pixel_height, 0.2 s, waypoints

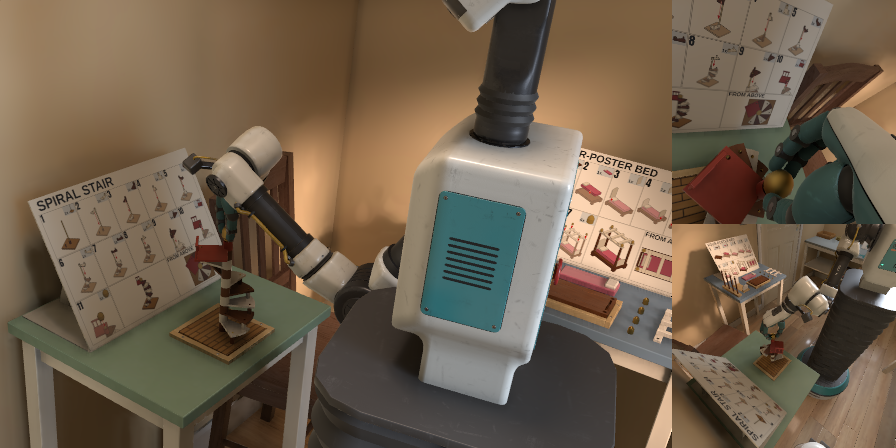R -137 640 1306, -1 100 0, -31 0 95, 19, tips 15 30 124, 24 63 125, 6 64 125, -10 42 56, -22 42 51. Base. Camera 872, 4 42 91, 99 -10 0

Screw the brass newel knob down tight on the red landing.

R227230231500503499502t500498500i500502500m500502500r500500500l500500500 B500500500
